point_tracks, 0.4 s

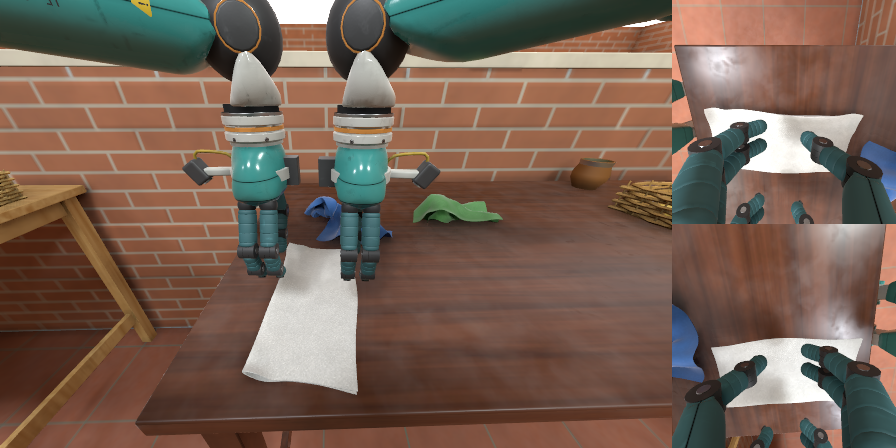R 27 45 305, 0 88 48, -3 48 -88, 37, tips 0 -27 146, 12 27 147, -12 26 147. L -83 41 309, 0 88 48, 2 -48 88, 36, tips 0 27 146, 12 -27 147, -12 -26 147. Base. Head 0 29. Camera 260, 0 -88 -48
0: (359.4, 168.2, 0.247)
1: (353.6, 244.1, 0.330)
2: (355.6, 269.6, 0.280)
3: (0.000, -0.027, 0.146)
4: (0.012, 0.027, 0.147)
5: (-0.012, 0.026, 0.147)
10: (260.6, 166.2, 0.252)
11: (279.6, 241.6, 0.334)
12: (269.0, 266.2, 0.285)
13: (0.000, 0.027, 0.146)
14: (0.012, -0.027, 0.147)
15: (-0.012, -0.026, 0.147)
base: (0.000, 0.000, 0.000)
head: (0.000, 0.498)

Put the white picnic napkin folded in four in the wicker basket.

0: (359.8, 167.2, 0.250)
1: (353.4, 242.8, 0.333)
2: (356.5, 267.6, 0.283)
10: (261.1, 166.7, 0.249)
11: (279.6, 242.5, 0.332)
12: (270.0, 267.5, 0.282)
15: (-0.012, -0.027, 0.147)
head: (0.001, 0.498)
